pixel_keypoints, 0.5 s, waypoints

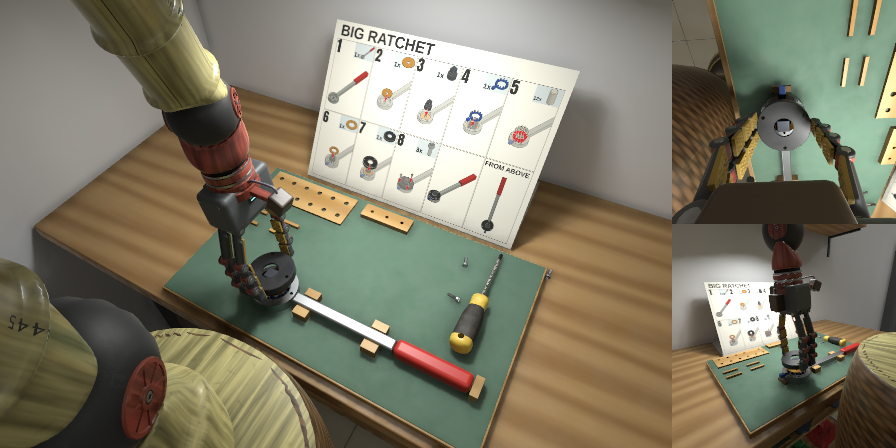R -104 66 716, 17 70 69, 52 -66 54, 77. Camera 654, -6 -66 -75

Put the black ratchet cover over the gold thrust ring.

R411483501417598503451537497
